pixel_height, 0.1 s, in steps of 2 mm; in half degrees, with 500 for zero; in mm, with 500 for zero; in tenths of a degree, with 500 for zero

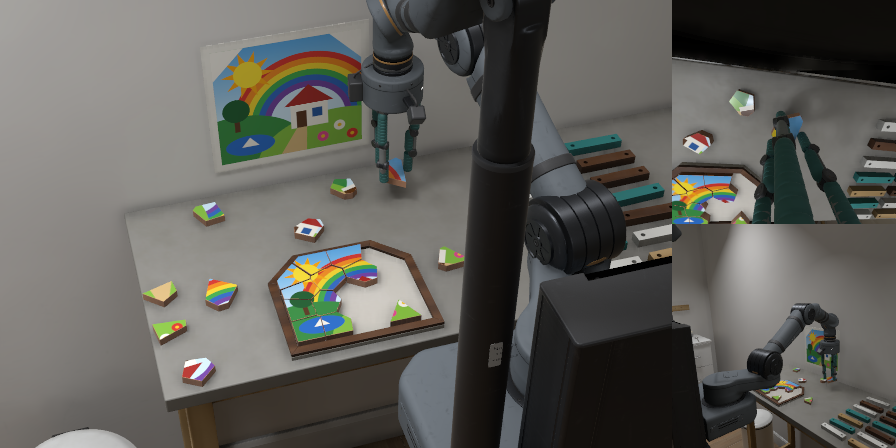R 68 1104 1467, -1 100 1, 41 -1 91, 43. Base. Camera 1947, -1 64 77, 100 2 0

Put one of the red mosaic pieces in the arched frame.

R385184422499467500461 B500500500
